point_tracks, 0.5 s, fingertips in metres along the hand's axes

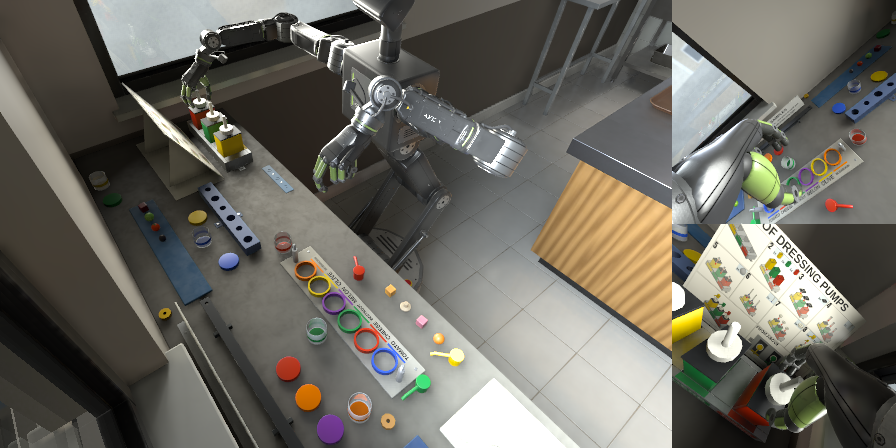R -522 -474 1559, -1 67 74, -73 50 -46, 59, tips 15 10 124, 24 83 126, 6 83 125, -10 40 66, -21 39 60. L 2 -102 939, -1 69 72, 84 -39 38, 59, tips 15 -10 124, 24 -84 126, 7 -84 125, -10 -40 66, -21 -39 59. Base. Camera 962, 1 -68 -73
0: (191.1, 69.8, 1.470)
1: (208.0, 95.9, 1.577)
2: (189.8, 103.3, 1.541)
3 thumb: (0.015, 0.010, 0.124)
4 index: (0.024, 0.083, 0.126)
5 middle: (0.006, 0.083, 0.125)
6 ring: (-0.010, 0.040, 0.066)
7 little: (-0.021, 0.039, 0.060)
10: (336.4, 134.9, 0.852)
11: (350.1, 173.0, 0.954)
12: (321.2, 184.8, 0.924)
13 thumb: (0.015, -0.010, 0.124)
14 index: (0.024, -0.084, 0.126)
15 middle: (0.007, -0.084, 0.125)
16 ring: (-0.010, -0.040, 0.066)
17 little: (-0.021, -0.039, 0.059)
base: (0.000, 0.000, 0.000)

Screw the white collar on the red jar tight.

0: (190.8, 69.3, 1.472)
1: (200.9, 95.7, 1.578)
2: (196.3, 103.0, 1.541)
3 thumb: (0.015, 0.023, 0.124)
4 index: (0.024, 0.070, 0.126)
5 middle: (0.006, 0.070, 0.125)
10: (336.2, 135.0, 0.852)
11: (349.8, 173.1, 0.954)
12: (321.1, 184.8, 0.924)
14 index: (0.024, -0.085, 0.126)
17 little: (-0.022, -0.039, 0.059)
